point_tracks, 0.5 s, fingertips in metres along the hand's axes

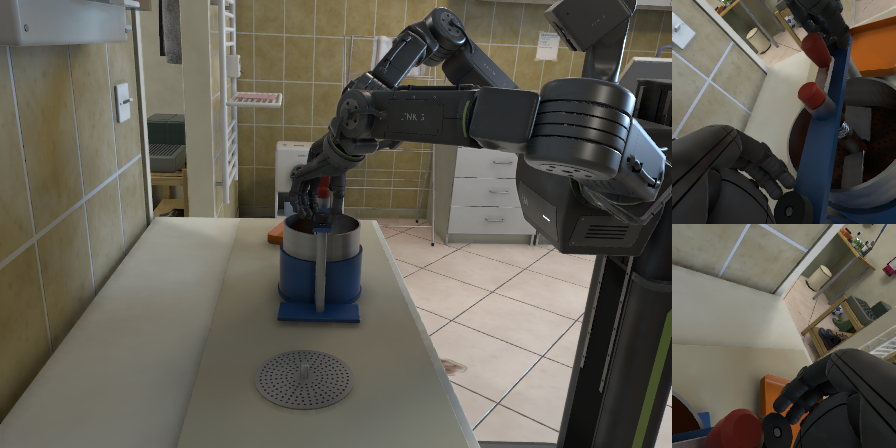R -25 -82 1088, -4 95 32, -71 -26 66, 33, tips 13 17 104, 17 63 105, 3 62 105, -11 63 102, -23 65 92. L -22 -17 902, -4 95 32, 71 26 -66, 34, tips 12 -16 105, 18 -62 105, 4 -62 105, -11 -63 102, -23 -65 92. Base. Camera 1275, 4 -95 -32
0: (324.9, 121.5, 1.049)
1: (332.0, 184.9, 1.070)
2: (313.5, 179.3, 1.105)
3 thumb: (0.013, 0.017, 0.104)
4 index: (0.017, 0.063, 0.105)
5 middle: (0.003, 0.062, 0.105)
6 ring: (-0.011, 0.063, 0.102)
7 little: (-0.023, 0.065, 0.092)
10: (324.4, 140.8, 0.863)
11: (333.3, 217.0, 0.884)
12: (310.7, 209.0, 0.919)
13 thumb: (0.012, -0.016, 0.105)
14 index: (0.018, -0.062, 0.105)
15 middle: (0.004, -0.062, 0.105)
16 ring: (-0.011, -0.063, 0.102)
17 little: (-0.023, -0.065, 0.092)
base: (0.000, 0.000, 0.000)

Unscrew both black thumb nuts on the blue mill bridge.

0: (324.5, 121.6, 1.049)
1: (328.4, 184.4, 1.073)
2: (316.5, 179.8, 1.103)
3 thumb: (0.013, 0.023, 0.104)
4 index: (0.017, 0.054, 0.105)
5 middle: (0.003, 0.055, 0.105)
6 ring: (-0.011, 0.055, 0.102)
7 little: (-0.023, 0.057, 0.091)
10: (324.5, 140.6, 0.862)
11: (329.8, 216.4, 0.885)
12: (314.5, 209.6, 0.916)
13 thumb: (0.012, -0.023, 0.105)
14 index: (0.018, -0.057, 0.105)
15 middle: (0.004, -0.059, 0.105)
16 ring: (-0.011, -0.054, 0.102)
17 little: (-0.023, -0.058, 0.091)
